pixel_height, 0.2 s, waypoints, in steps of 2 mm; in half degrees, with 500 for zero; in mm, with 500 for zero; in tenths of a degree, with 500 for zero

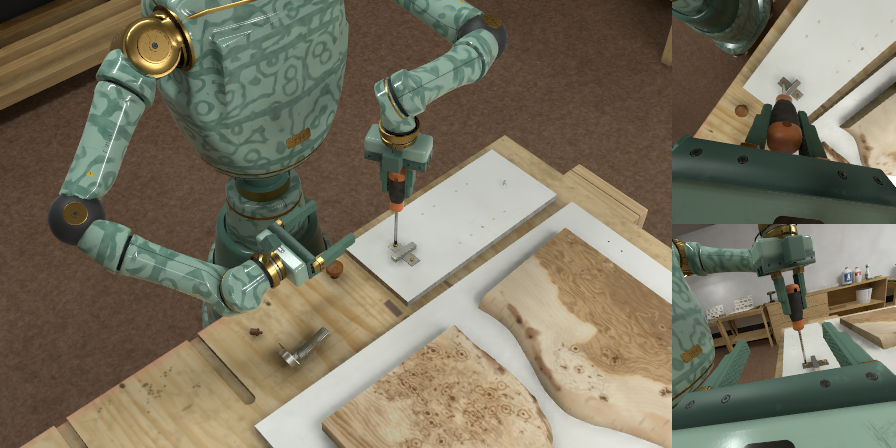R -30 1212 1112, 76 -10 64, 65 -1 -76, 96. L 94 1195 1186, 1 100 -1, 94 -2 -35, 32. Base. Camera 2274, -1 74 68, 100 1 0

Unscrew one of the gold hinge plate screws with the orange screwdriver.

R328223531 L396187539500500501490 B500500500
